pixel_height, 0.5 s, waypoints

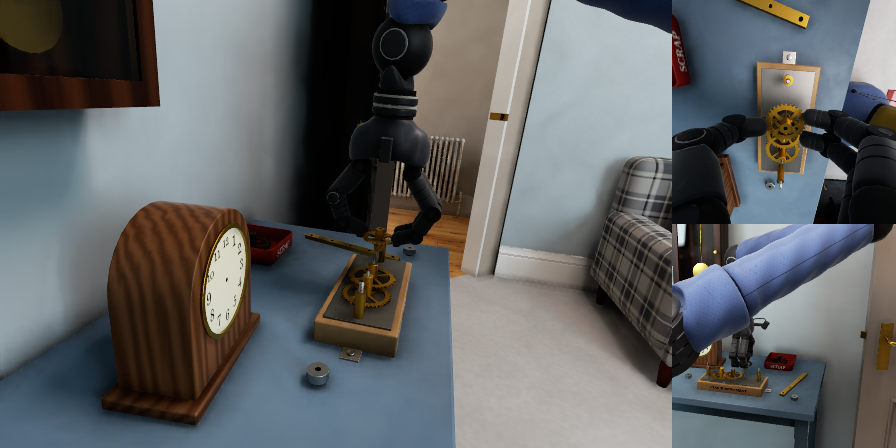R 77 204 564, -1 100 3, 97 2 -24, 39, tips 0 -31 159, 15 31 160, -15 30 160. Base. Camera 299, 2 32 95, 100 -7 0

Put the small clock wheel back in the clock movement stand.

R377243083500500500485t500504499i500497499m500497499 B500500500
